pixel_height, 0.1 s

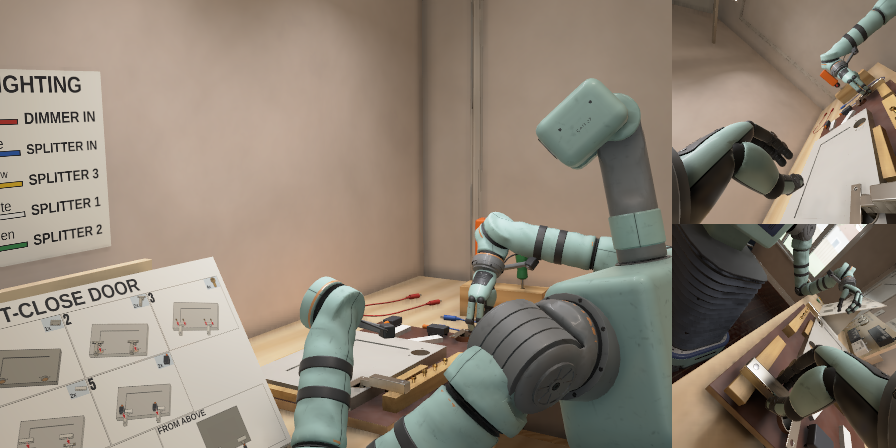R 278 444 1536, 0 100 0, -58 0 -82, 13, tips 12 25 104, 17 50 106, 4 51 105. L 4 355 1250, 0 79 61, -1 61 -79, 22, tips 13 -22 104, 18 -56 105, 4 -57 106. Base. Camera 490, 0 15 99, 100 2 0

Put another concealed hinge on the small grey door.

R481324055500500500488t502518494i500488496m500495498 L342328135500500500500t500500500i500500500m500500500 B500500500
